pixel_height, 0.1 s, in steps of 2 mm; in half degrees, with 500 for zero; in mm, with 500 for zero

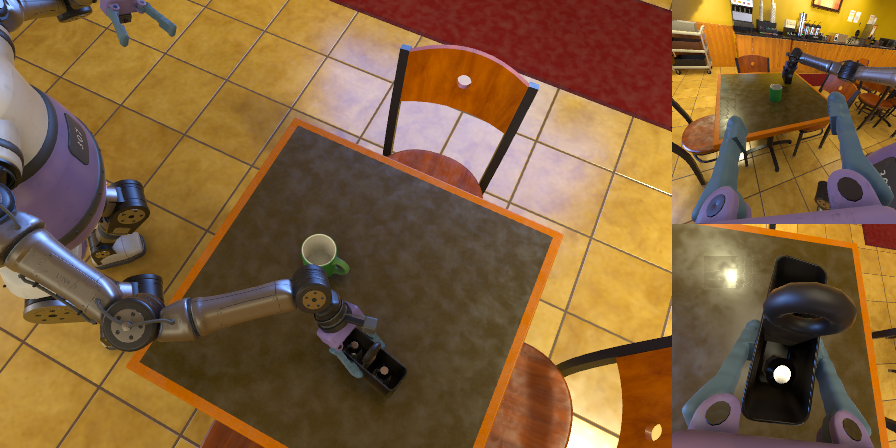R 68 1106 237, 51 75 -43, -65 0 -76, 55. L -400 884 883, 63 13 -77, -69 -37 -62, 100. Camera 1957, 1 90 43, 100 -1 0

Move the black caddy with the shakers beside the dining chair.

R365353431500499500491 L147032536
